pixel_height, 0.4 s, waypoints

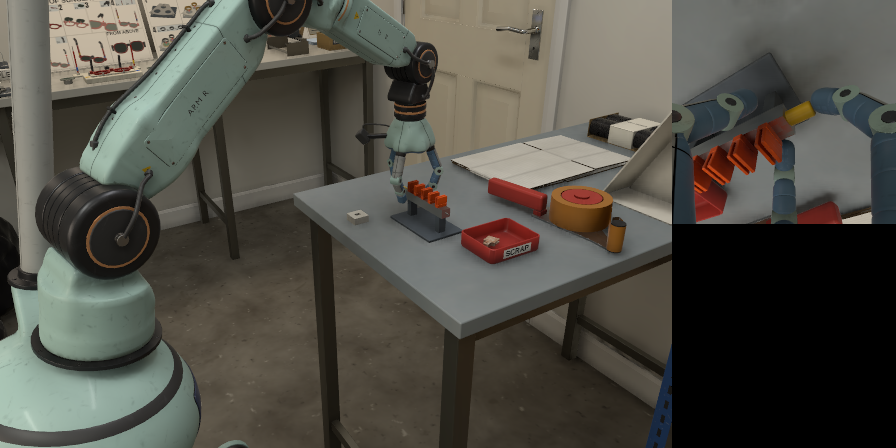R 127 468 1099, 0 100 0, 52 0 85, 46, tips 0 -31 146, 27 15 147, -26 16 147. Camera 522, -2 44 90, 100 4 0

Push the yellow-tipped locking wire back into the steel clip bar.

R409190054500500500499t500500500i500500500m500500500
